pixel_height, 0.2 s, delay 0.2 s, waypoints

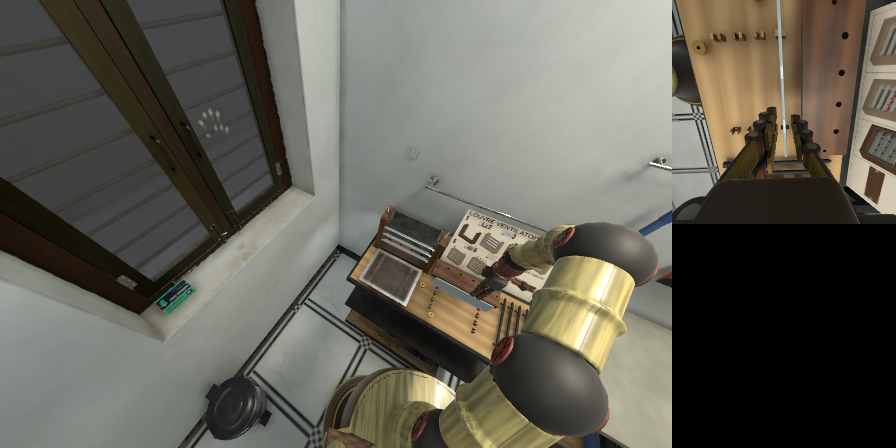R 599 923 384, -1 100 1, 55 0 83, 20. Base. Camera 1056, 0 77 64, 100 1 0

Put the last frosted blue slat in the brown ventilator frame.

R476292125500500499500 B500500500
